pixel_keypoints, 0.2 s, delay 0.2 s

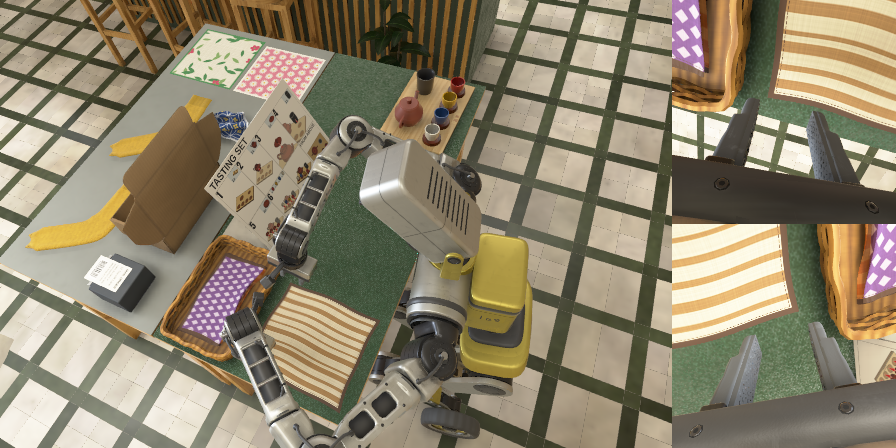R -110 133 1204, -7 45 89, -90 -41 14, 43. L -200 297 1116, -7 45 89, 90 42 -14, 43. Base. Camera 1186, -10 -52 -85

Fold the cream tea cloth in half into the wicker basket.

R472564500488601494464585501 L429683499450712494424693501 B500500500
